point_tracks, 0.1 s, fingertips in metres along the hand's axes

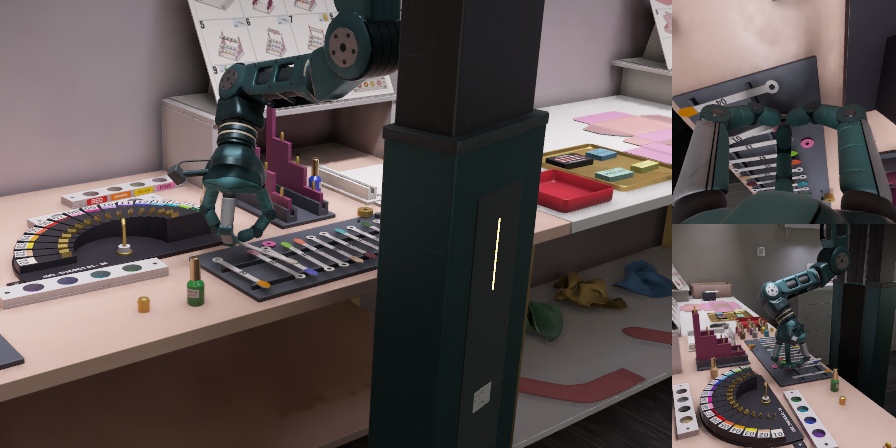R -160 30 1484, -5 94 34, 11 -33 94, 10, tips 0 -13 136, 11 7 136, -12 7 136. Base. Camera 564, 4 -94 -33
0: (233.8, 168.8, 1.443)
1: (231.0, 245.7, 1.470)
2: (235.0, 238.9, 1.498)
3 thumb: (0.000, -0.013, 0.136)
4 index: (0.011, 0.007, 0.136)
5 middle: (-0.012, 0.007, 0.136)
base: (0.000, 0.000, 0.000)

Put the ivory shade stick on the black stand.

0: (231.9, 167.0, 1.445)
1: (230.7, 242.6, 1.477)
2: (231.2, 237.9, 1.496)
3 thumb: (0.000, -0.011, 0.134)
4 index: (0.009, 0.005, 0.134)
5 middle: (-0.009, 0.005, 0.134)
